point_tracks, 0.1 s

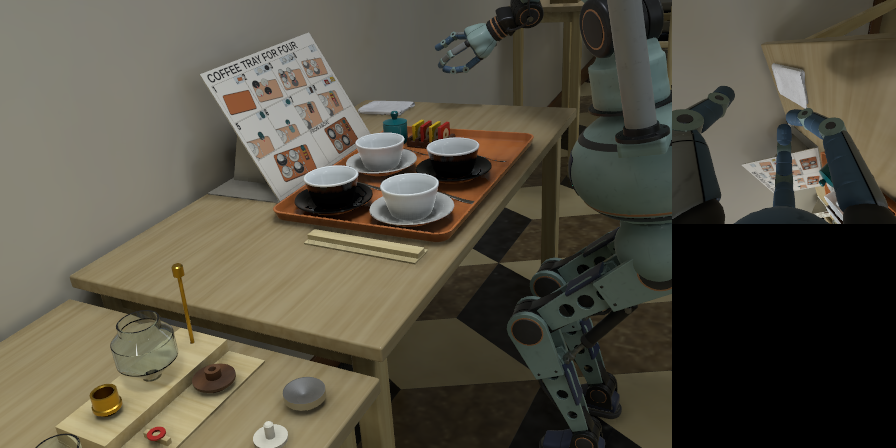R 294 -431 1891, -75 44 50, 12 82 -55, 45, tips 0 -68 147, 10 6 147, -10 6 147. Base. Camera 1305, -11 -90 -41
0: (481.6, 37.6, 1.831)
1: (441.3, 54.8, 1.909)
2: (446.3, 71.7, 1.873)
3: (0.000, -0.068, 0.147)
4: (0.010, 0.006, 0.147)
5: (-0.010, 0.006, 0.147)
base: (0.000, 0.000, 0.000)

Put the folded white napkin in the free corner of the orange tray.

0: (478.6, 37.6, 1.841)
1: (436.2, 54.5, 1.906)
2: (445.5, 73.5, 1.882)
